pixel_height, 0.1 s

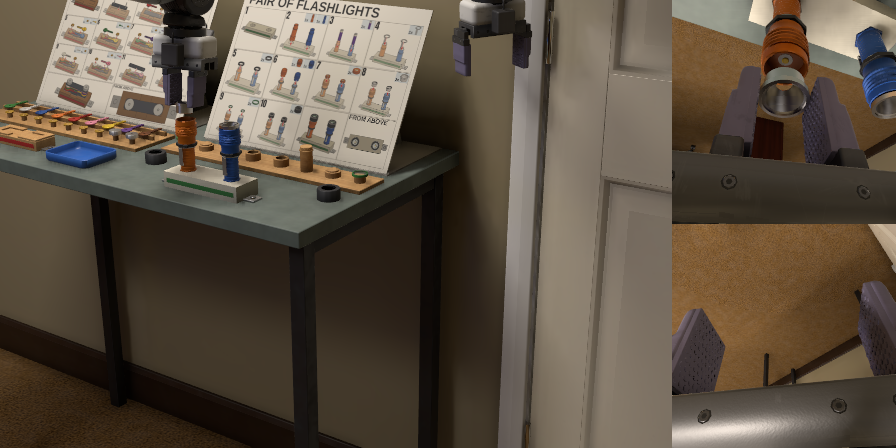R 250 402 1776, 3 100 1, 94 -3 35, 94. L -258 457 1784, -6 99 -12, 91 0 -42, 32. Base. Camera 609, 0 36 93, 100 1 0

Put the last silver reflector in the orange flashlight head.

R491062207 L183099150500500500468 B500500500
